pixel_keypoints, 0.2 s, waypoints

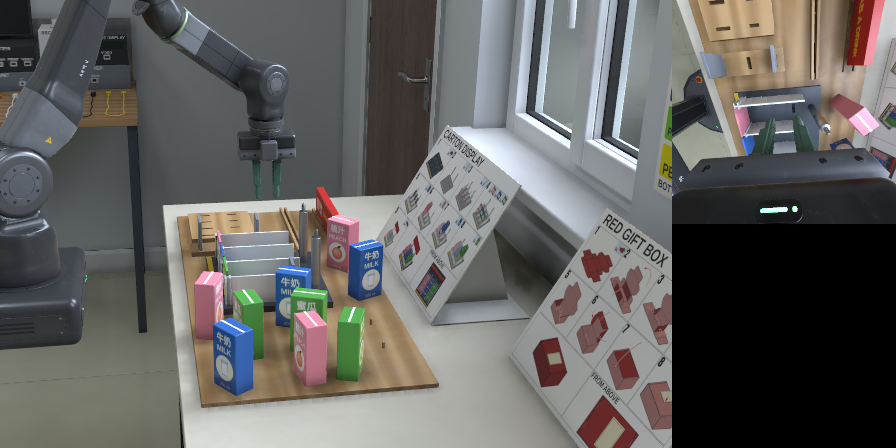R -139 -66 1894, -1 94 35, 98 -6 19, 25. Base. Camera 1575, 2 -94 -35

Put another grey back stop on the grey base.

R420378548410460547430459547 B500500500
